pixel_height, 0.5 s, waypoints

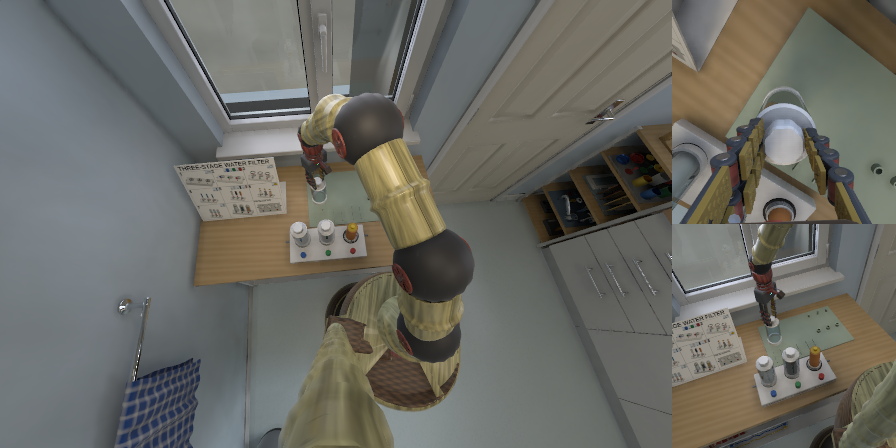R -79 850 528, 0 100 0, 73 0 68, 40. Camera 1064, 0 93 36, 100 0 0

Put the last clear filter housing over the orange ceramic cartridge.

R325183276500421500491
